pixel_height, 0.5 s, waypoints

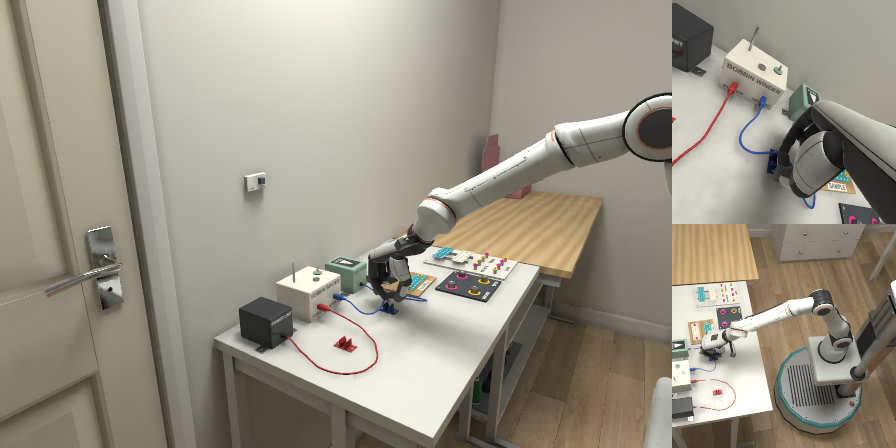R 126 499 995, 0 100 0, -64 0 77, 0, tips 25 57 155, 27 73 157, 9 64 89, -14 61 79, -31 59 72. Base. Camera 528, 0 28 96, 100 2 0

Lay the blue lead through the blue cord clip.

R393296026500500501500t501510495i501491495m500500499r500500500l501500500
